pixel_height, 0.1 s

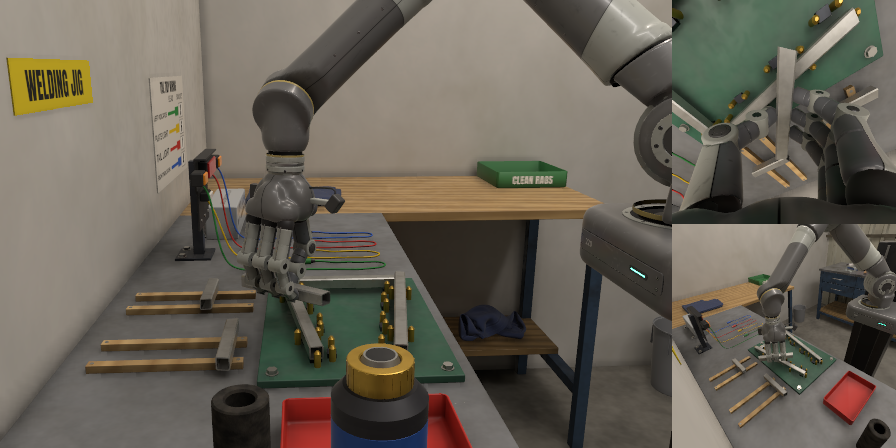R -84 330 922, -3 100 -4, -53 -5 -84, 14, tips 0 -20 175, 30 17 178, 0 17 178, -30 17 178. Base. Camera 417, 0 25 97, 100 0 0

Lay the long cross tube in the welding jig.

R300277087499481499486t500518492i500489496m500489496r500489496 B500500500
